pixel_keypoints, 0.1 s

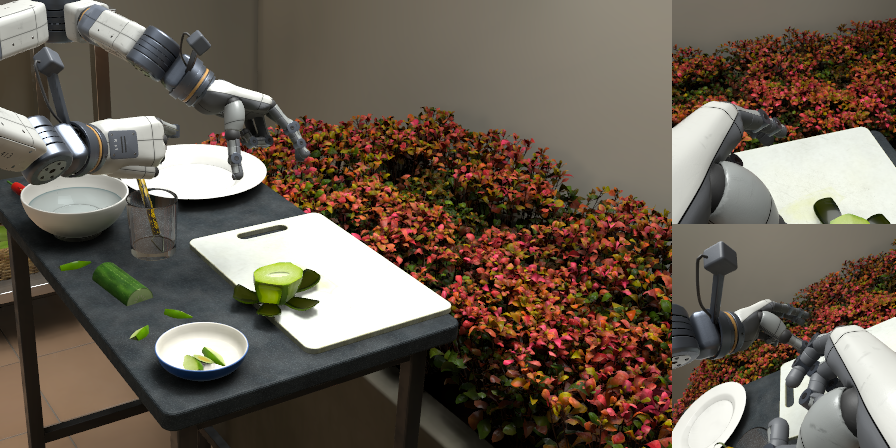R -267 -115 1331, -18 -4 98, 98 -10 17, 16, tips 17 25 106, 17 69 107, 6 43 74, -10 41 67, -21 39 59. L -96 -91 1450, 35 93 -2, -80 29 -53, 96, tips 15 8 124, 23 -102 125, 6 -103 125, -10 -41 66, -21 -39 60. Camera 722, 5 -91 -42

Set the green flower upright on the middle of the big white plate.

R289383456282396461313392460t500499500i500500500m500500500r500500500l501500500 L390337482390471478452436491t500500500i500500500m500500500l500500500
